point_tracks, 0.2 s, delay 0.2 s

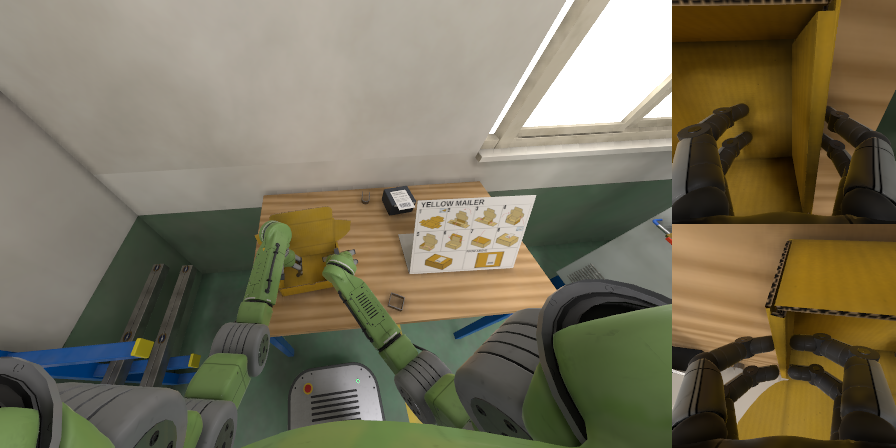R 15 134 864, 2 2 100, -97 25 2, 12, tips 18 -14 129, 18 13 128, -18 12 129, -18 -13 128. L -196 185 873, -6 61 79, -99 8 -13, 78, tips 18 47 147, 18 -47 147, -18 -46 147, -18 47 147. Base. Head -7 53. Camera 827, 0 -61 -80
0: (338.8, 262.7, 0.744)
1: (342.9, 256.8, 0.864)
2: (335.0, 258.8, 0.865)
3: (0.018, -0.014, 0.129)
4: (0.018, 0.013, 0.128)
5: (-0.018, 0.012, 0.129)
6: (-0.018, -0.013, 0.128)
10: (280.5, 255.3, 0.778)
11: (271.8, 271.8, 0.867)
12: (297.4, 269.2, 0.880)
13: (0.018, 0.047, 0.147)
14: (0.018, -0.047, 0.147)
15: (-0.018, -0.046, 0.147)
16: (-0.018, 0.047, 0.147)
base: (0.000, 0.000, 0.000)
head: (-0.124, 0.921)

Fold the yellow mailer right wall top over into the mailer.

0: (336.3, 267.0, 0.741)
1: (341.6, 255.3, 0.858)
2: (334.1, 257.6, 0.861)
3: (0.018, -0.012, 0.130)
4: (0.018, 0.016, 0.130)
5: (-0.018, 0.005, 0.131)
6: (-0.018, -0.017, 0.130)
10: (281.5, 258.3, 0.788)
11: (273.0, 274.2, 0.875)
12: (294.7, 272.4, 0.889)
14: (0.018, -0.034, 0.148)
15: (-0.018, -0.044, 0.147)
base: (0.000, 0.000, -0.001)
head: (-0.123, 0.921)
